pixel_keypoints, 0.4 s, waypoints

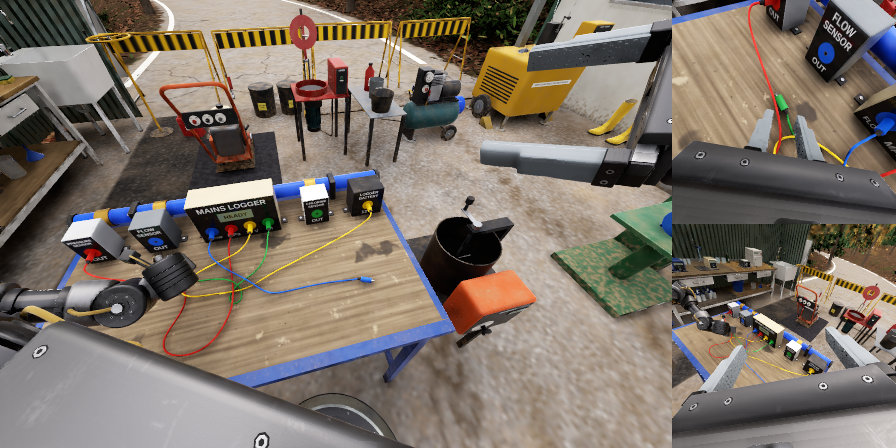R 168 -109 218, -72 -29 63, 52 -82 22, 110. L -449 142 637, -60 19 77, 53 -63 57, 30. Base. Head 16 48. Camera 635, 0 -67 -74

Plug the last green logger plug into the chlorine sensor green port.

R894309499 L350563601348563575333585574
